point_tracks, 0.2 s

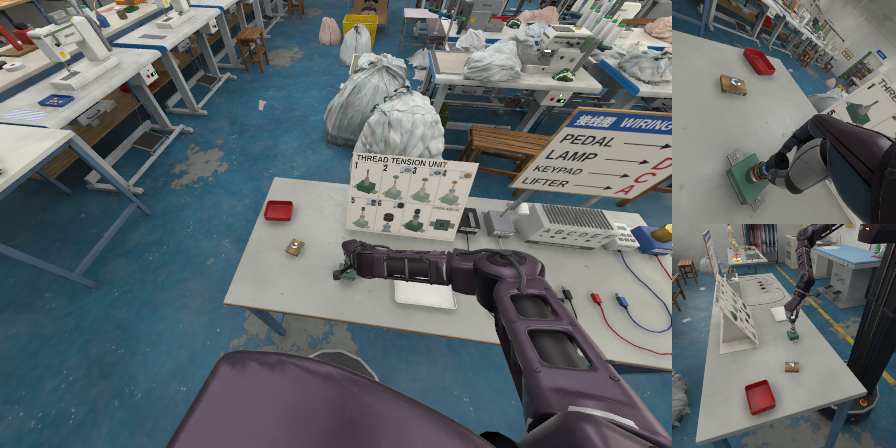R 39 116 737, 0 56 83, -27 -79 54, 10, tips 12 23 104, 13 53 105, 5 37 57, -9 33 52, -17 33 47. Base. Camera 781, 0 -57 -82
0: (349.1, 240.2, 0.638)
1: (348.5, 263.1, 0.729)
2: (345.8, 254.9, 0.745)
3: (0.012, 0.023, 0.104)
4: (0.013, 0.053, 0.105)
5: (0.005, 0.037, 0.057)
6: (-0.009, 0.033, 0.052)
7: (-0.017, 0.033, 0.047)
base: (0.000, 0.000, 0.000)

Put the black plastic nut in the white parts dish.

0: (355.0, 237.6, 0.628)
1: (353.0, 259.8, 0.721)
2: (351.4, 254.2, 0.732)
3: (0.014, 0.041, 0.098)
4: (0.016, 0.036, 0.099)
5: (0.005, 0.037, 0.056)
6: (-0.009, 0.033, 0.051)
7: (-0.018, 0.033, 0.045)
